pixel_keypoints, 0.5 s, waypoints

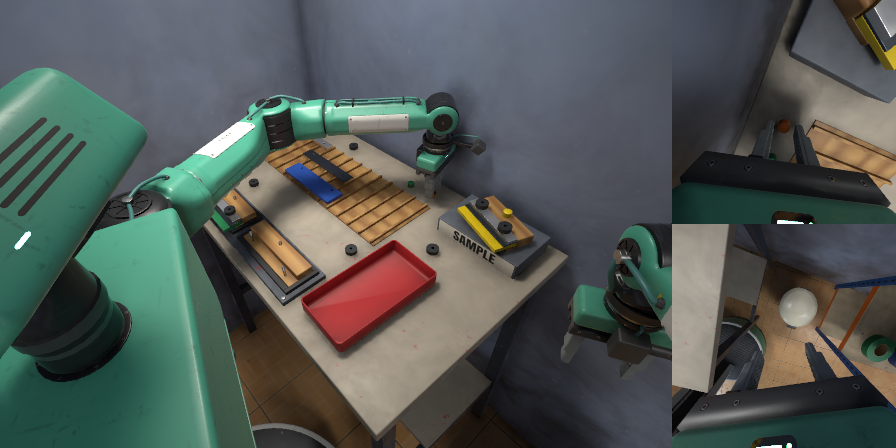R 357 187 534, 9 73 68, 92 20 -34, 61. L 245 -88 986, 9 72 68, -60 59 -54, 29. Base. Camera 652, -9 -72 -68

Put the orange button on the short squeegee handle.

R795626499 L598389505592455510598445499 B500500500
